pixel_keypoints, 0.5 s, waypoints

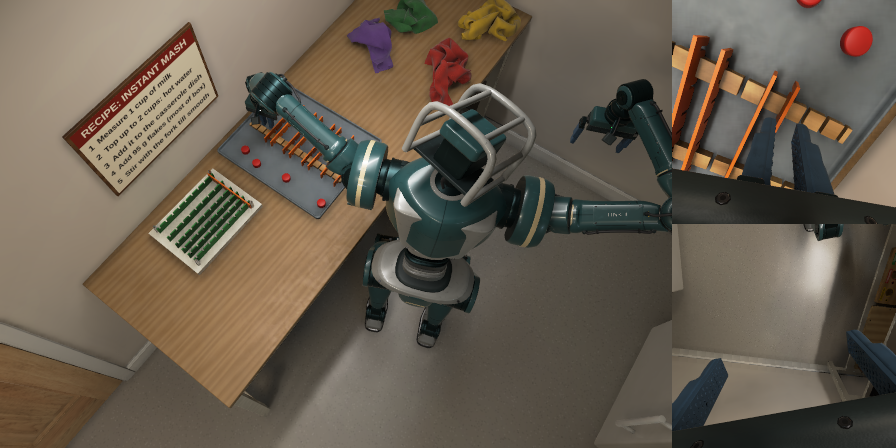R 710 -221 1405, 3 40 91, -96 -24 14, 110. L -236 -350 1790, 3 40 91, -92 -35 19, 17. Base. Camera 2379, -3 -40 -91

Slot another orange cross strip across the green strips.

R778339500 L435309520436336520444344518 B500500500
